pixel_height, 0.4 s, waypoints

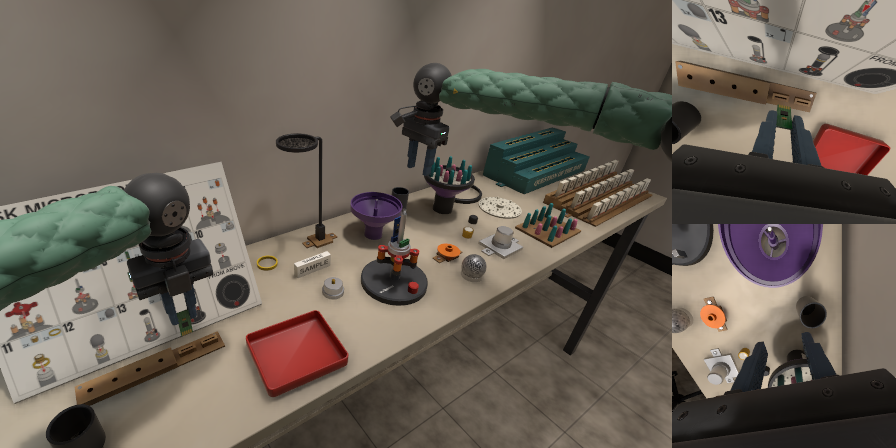R 230 413 941, 0 100 0, -58 0 81, 44. L -240 487 477, 0 100 0, 83 0 56, 19. Camera 587, 2 54 84, 100 -4 0

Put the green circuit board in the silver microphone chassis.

R418166174500500500500 L237247204499497500481
